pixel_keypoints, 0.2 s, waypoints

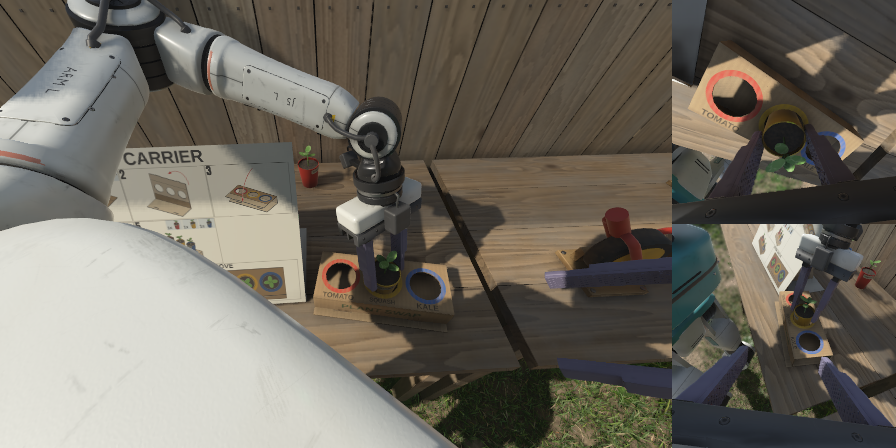R 268 111 294, -69 23 69, 38 -69 61, 100. L 88 88 461, 16 79 59, 81 -45 39, 57. Base. Head 36 49. Camera 1302, 0 -66 -75

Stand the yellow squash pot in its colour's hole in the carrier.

R888647499737721500719577500 L544496512566554519527594502 B500500500 E500500
